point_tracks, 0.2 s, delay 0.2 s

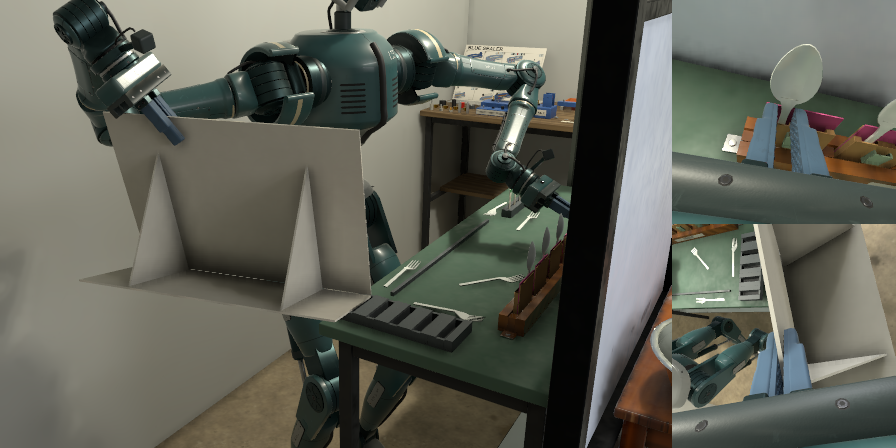R -245 -138 1054, 59 74 31, -31 56 -77, 3. L 552 -18 1570, 76 57 -31, -55 29 -79, 14. Base. Camera 623, -1 -94 -34
0: (122.4, 70.1, 1.017)
1: (179.6, 129.9, 1.062)
2: (172.4, 136.8, 1.045)
10: (531.1, 186.2, 1.607)
11: (573.3, 217.4, 1.557)
12: (577.3, 213.2, 1.583)
base: (0.000, 0.000, 0.000)

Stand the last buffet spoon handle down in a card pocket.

0: (122.0, 69.6, 1.017)
1: (179.2, 129.5, 1.061)
2: (173.0, 135.5, 1.046)
10: (528.8, 184.6, 1.610)
11: (570.4, 216.1, 1.556)
12: (575.3, 211.1, 1.589)
